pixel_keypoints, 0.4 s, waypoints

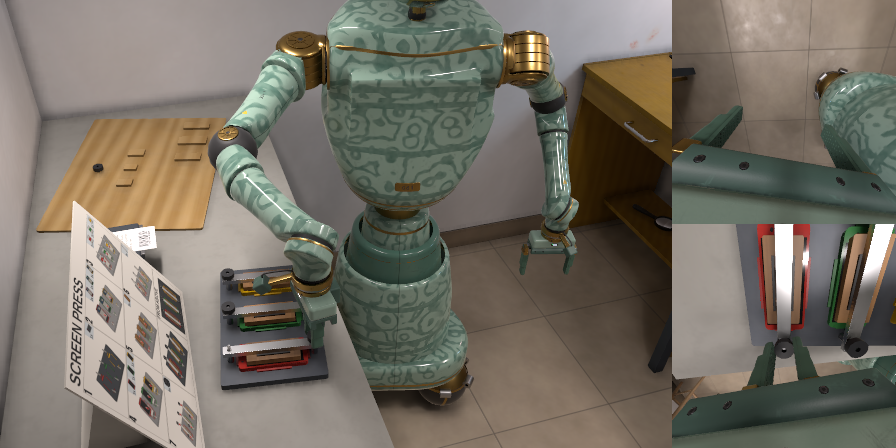R -40 197 1185, 0 79 61, -36 -57 74, 25. L 573 124 1821, 0 79 61, -100 1 -1, 110. Base. Camera 1744, 0 -79 -61

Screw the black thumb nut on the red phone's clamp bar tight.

R476589500478674501477650500 L714515500 B500500500
